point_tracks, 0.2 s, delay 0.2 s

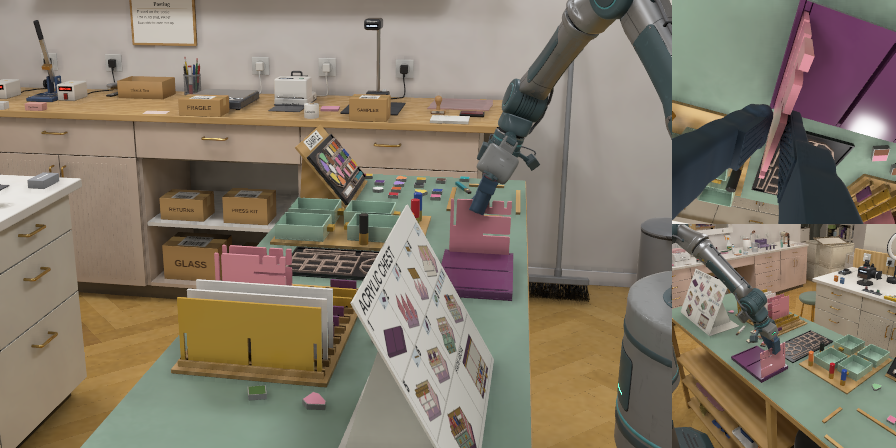R 308 -37 1901, -33 88 35, -20 29 -94, 12. Base. Camera 1522, -1 -95 -30
0: (499.3, 155.7, 1.859)
1: (477.6, 203.9, 1.916)
2: (477.0, 208.0, 1.886)
base: (0.000, 0.000, 0.000)

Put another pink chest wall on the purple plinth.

0: (490.4, 129.5, 1.820)
1: (468.6, 179.3, 1.878)
2: (467.7, 183.5, 1.846)
